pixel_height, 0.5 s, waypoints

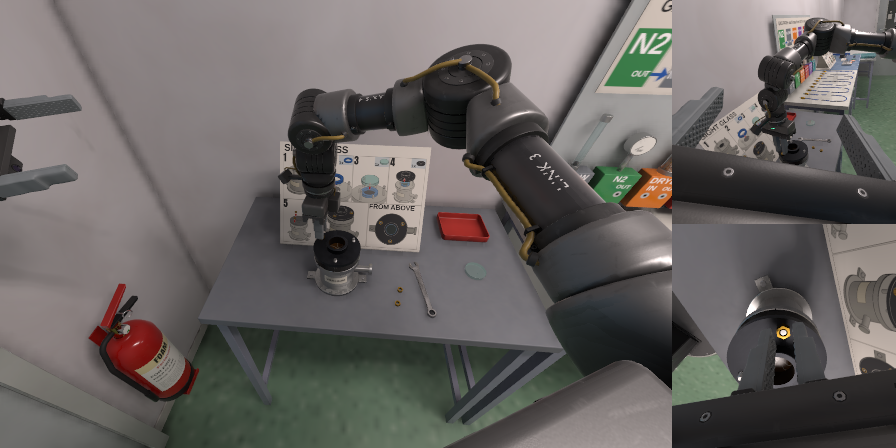R -37 481 492, 0 100 0, 22 0 98, 18. L -340 160 331, 94 -4 34, 33 34 -88, 110. Base. Camera 635, 0 68 73, 100 0 0

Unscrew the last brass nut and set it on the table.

R320230154500642500500 L063136476 B500500500
